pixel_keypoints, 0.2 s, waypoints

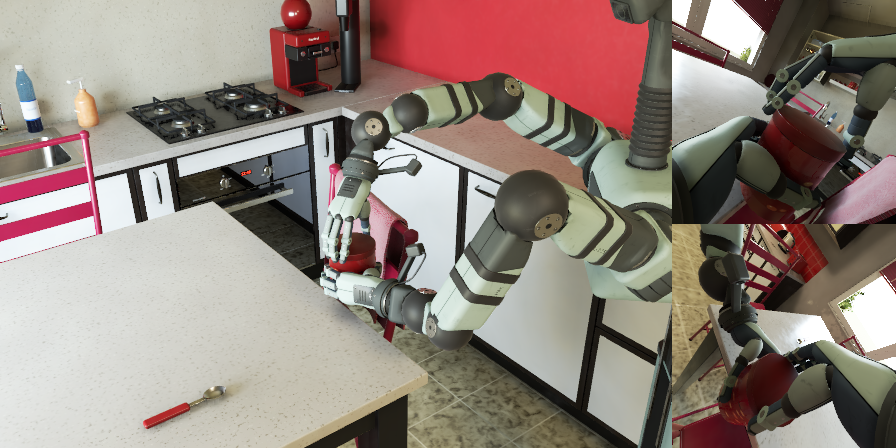R 31 37 1170, 4 90 44, -51 40 -76, 81, tips 11 -10 103, 17 85 106, 3 85 106, -10 83 102. L 27 78 1201, -7 -29 95, 100 -7 6, 75, tips 13 9 103, 17 -79 105, 3 -78 106, -11 -80 103. Camera 1758, -4 -89 -46

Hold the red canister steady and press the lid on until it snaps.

R514435500t501500500i500501500m500500500r500501500 L521603500536561499491566500t501487502i500513501m500507500r500504500
